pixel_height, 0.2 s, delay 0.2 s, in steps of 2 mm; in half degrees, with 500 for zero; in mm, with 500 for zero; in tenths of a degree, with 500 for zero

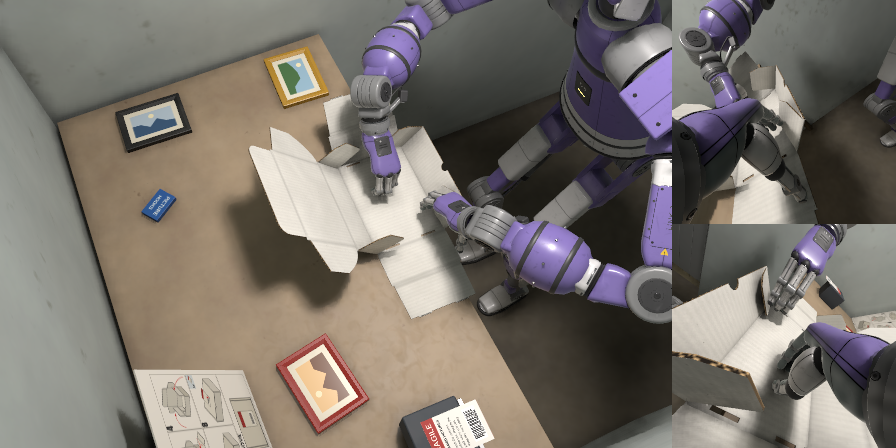R 103 1274 744, -10 99 -4, 35 -1 -93, 20, tips 15 29 124, 21 63 125, 4 66 125, -13 67 122. L 241 1255 618, -10 100 0, 42 4 -91, 96, tips 15 12 123, 21 -107 124, 4 -107 125, -13 -107 122. Base. Camera 2092, 0 90 44, 100 0 0

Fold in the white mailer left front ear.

R381181404500500499509t500496501i500511502m500500500r500500500 L444229422500501500500t500499501i501501500m501501500r501500500 B500500500
